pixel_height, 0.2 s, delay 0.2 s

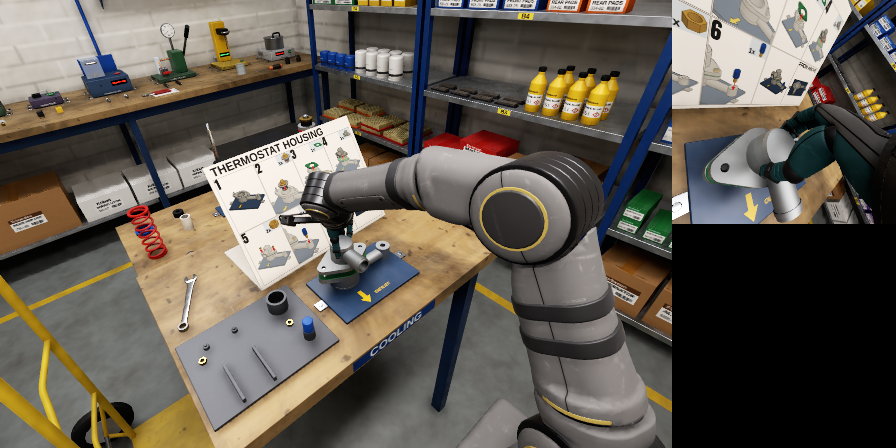R -17 478 576, 3 100 -2, 26 1 97, 43, tips 13 11 105, 19 67 105, 3 66 105. Base. Camera 583, -4 59 81, 100 6 0

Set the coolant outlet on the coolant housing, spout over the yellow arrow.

R341247096500500500485t503536489i499476494m500486495
